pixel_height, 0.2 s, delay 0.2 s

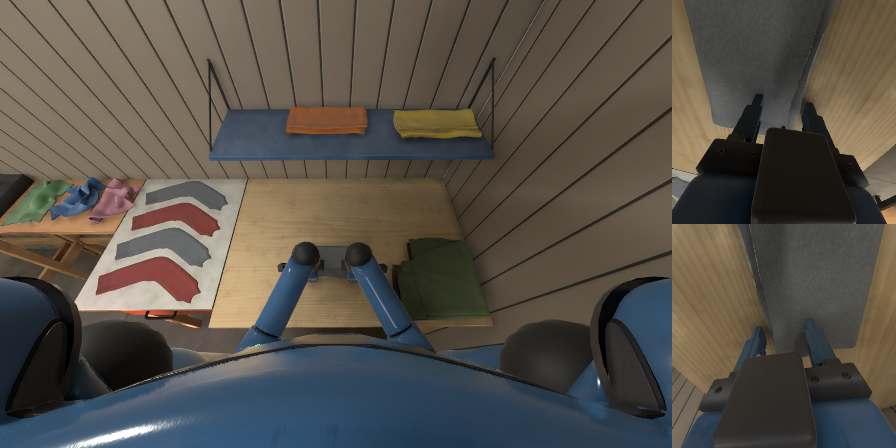R 63 806 293, 0 99 14, 0 -14 99, 57. L -86 806 295, 0 99 14, 0 14 -99, 57. Base. Head 0 58. Camera 829, 0 85 53, 100 0 0

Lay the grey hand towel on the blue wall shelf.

R352271021 L312271020 B500500500
